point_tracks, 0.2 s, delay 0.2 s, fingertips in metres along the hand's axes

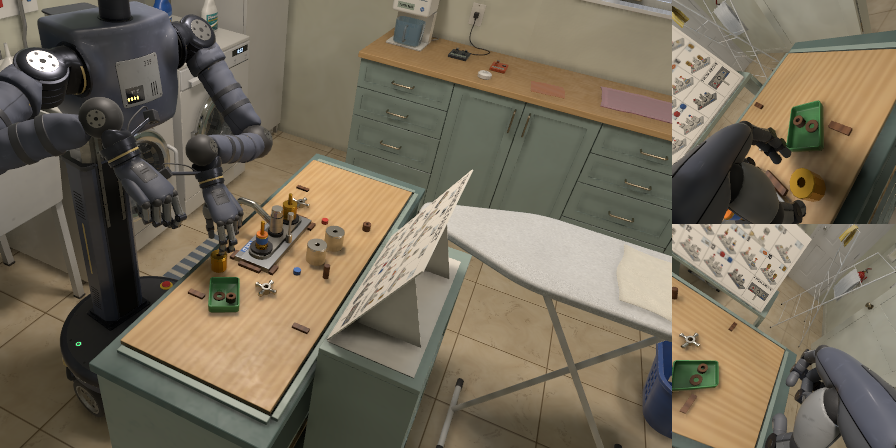R -341 0 1046, -12 80 58, 87 37 -32, 21, tips 16 22 107, 17 71 108, 6 44 74, -10 40 66, -22 38 59. L -284 42 1306, -12 80 59, -62 -52 58, 52, tips 15 -13 124, 24 -80 125, 7 -80 125, -10 -40 66, -21 -39 60. Base. Camera 1774, 12 -80 -58
0: (154.6, 169.8, 0.976)
1: (151.2, 219.3, 1.053)
2: (167.3, 227.0, 1.040)
3 thumb: (0.016, 0.022, 0.107)
4 index: (0.017, 0.071, 0.108)
5 middle: (0.006, 0.044, 0.074)
6 ring: (-0.010, 0.040, 0.066)
7 little: (-0.022, 0.038, 0.059)
10: (217.2, 199.5, 1.236)
11: (210.2, 232.6, 1.327)
12: (224.8, 248.7, 1.285)
13 thumb: (0.015, -0.013, 0.124)
14 index: (0.024, -0.080, 0.125)
15 middle: (0.007, -0.080, 0.125)
16 ring: (-0.010, -0.040, 0.066)
17 little: (-0.021, -0.039, 0.060)
base: (0.000, 0.000, 0.000)

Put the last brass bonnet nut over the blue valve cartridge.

0: (155.1, 169.5, 0.977)
1: (151.6, 218.9, 1.053)
2: (167.7, 226.6, 1.040)
6 ring: (-0.010, 0.040, 0.067)
7 little: (-0.021, 0.039, 0.059)
10: (217.1, 201.7, 1.239)
11: (210.0, 234.7, 1.330)
12: (225.1, 250.7, 1.289)
